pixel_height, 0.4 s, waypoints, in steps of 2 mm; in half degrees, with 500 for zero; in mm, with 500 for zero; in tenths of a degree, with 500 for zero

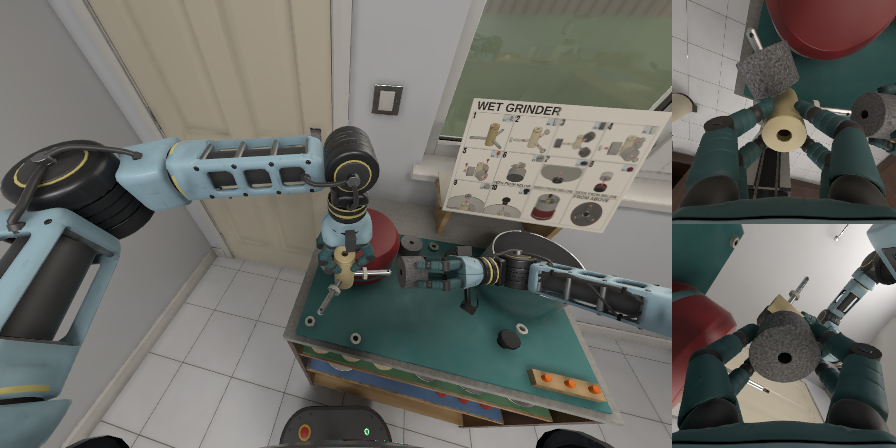R 169 426 255, -100 0 -2, 1 -77 -64, 50, tips 19 -32 130, 19 34 131, -19 34 131, -19 -33 131. L 16 375 252, 0 100 0, 99 0 12, 18, tips 19 18 130, 19 -17 130, -19 -16 130, -19 16 130. Base. Camera 1443, 0 73 68, 100 0 0

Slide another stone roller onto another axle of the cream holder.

R398271509500500500485t499528491i502455481m502456481r502544481 L343258535501500500485t498476489i507539473m507538473r508463475 B500500500
